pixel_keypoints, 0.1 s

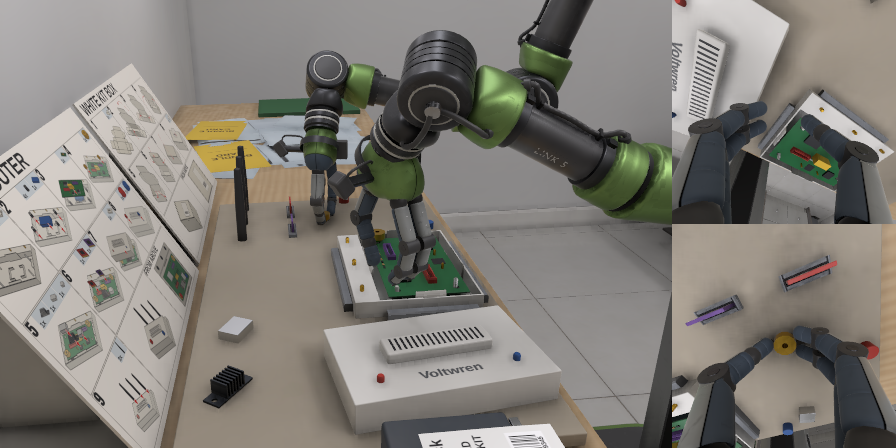R -24 -22 1123, 2 91 41, 16 -40 90, 23, tips 0 -20 145, 12 18 147, -12 20 146. L 62 46 752, 1 93 37, -57 -30 76, 37, tips 0 28 145, 12 -27 146, -12 -27 146. Base. Camera 435, -1 -93 -38

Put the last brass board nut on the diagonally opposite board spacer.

R484384500484486503488474497t500504500i500494500m500496500 L552412500535542502567569498t500500500i500501500m500501500 B500500500
